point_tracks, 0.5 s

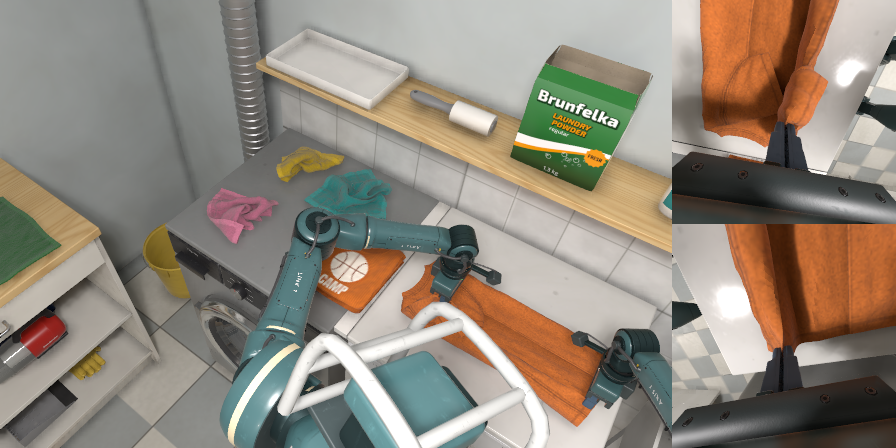R 541 376 1115, -8 72 68, 60 -52 61, 2. L 257 173 1224, 1 64 77, -59 62 -51, 2. Base. Camera 1998, 1 -66 -75
0: (614.0, 369.8, 1.033)
1: (587.5, 403.7, 1.108)
2: (590.6, 396.1, 1.122)
10: (453.4, 267.4, 1.132)
11: (442.6, 300.4, 1.218)
12: (447.2, 293.8, 1.229)
base: (0.000, 0.000, 0.000)

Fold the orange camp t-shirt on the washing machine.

0: (615.3, 364.7, 1.050)
1: (588.5, 399.5, 1.123)
2: (591.5, 391.9, 1.138)
10: (462.1, 259.8, 1.178)
11: (452.3, 290.6, 1.267)
12: (456.9, 283.9, 1.278)
